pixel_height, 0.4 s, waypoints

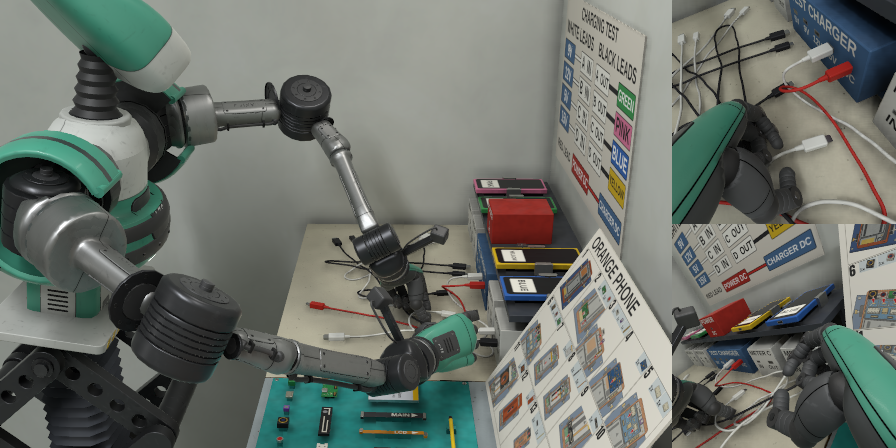R 155 627 1164, 0 37 93, 96 -27 11, 6, tips 17 31 106, 18 62 108, 6 43 74, -10 40 66, -21 39 60. L 155 717 1352, 37 92 -12, -11 -8 -99, 11, tips 17 -29 106, 18 -67 107, 6 -43 74, -10 -40 65, -21 -39 59. Base. Camera 714, -1 36 93, 100 2 0

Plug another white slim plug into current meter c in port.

R442323087500500500501i500500500m500500501r500499500l500500500 L428296040500500500499t500500500i500502501m500500500r500500500l500500500 B500500500
